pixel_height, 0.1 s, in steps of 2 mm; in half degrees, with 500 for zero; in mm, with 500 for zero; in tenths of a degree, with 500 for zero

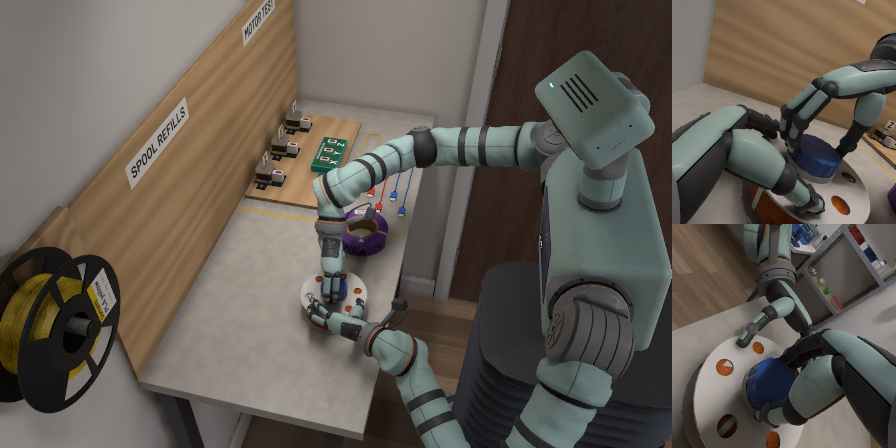R -2 918 789, 0 100 0, -12 0 -99, 49, tips 12 8 104, 19 69 105, 4 69 105. L 4 931 756, -14 37 92, 99 10 11, 81, tips 15 7 102, 18 -89 104, 3 -89 105. Base. Camera 1839, 0 68 73, 100 0 0

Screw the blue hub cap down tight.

R333286461500545500485t502524496i499485498m500491498 L335304451499500498499t495499501i500500500m493506501 B500500500
